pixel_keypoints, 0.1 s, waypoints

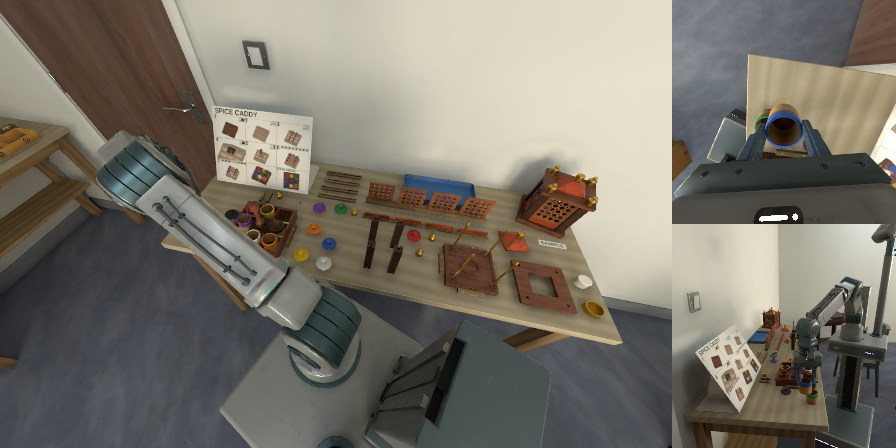R -521 -58 828, 0 61 79, 0 -79 61, 50. Base. Head -55 52. Camera 743, 0 -62 -79

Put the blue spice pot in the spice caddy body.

R351435450368487460368467452 B500500500 E503500
